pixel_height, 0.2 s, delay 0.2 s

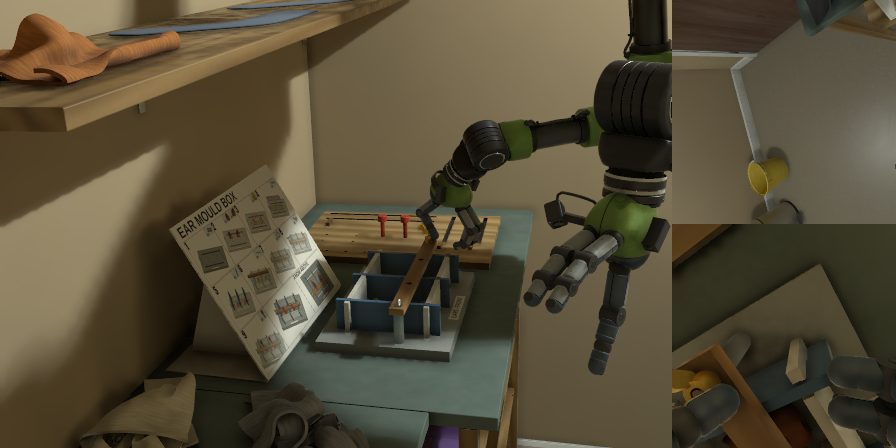R 198 593 1626, -6 100 6, 75 9 -65, 45, tips 0 -32 130, 12 30 130, -12 30 131. L 212 364 741, -52 69 -50, 49 72 48, 126, tips 0 75 145, 12 -74 147, -12 -74 147. Base. Camera 690, -2 31 95, 100 5 0

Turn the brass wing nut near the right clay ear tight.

R433241096499485500499t500501499i500500500m500500500 L572331324500500500500 B500500500
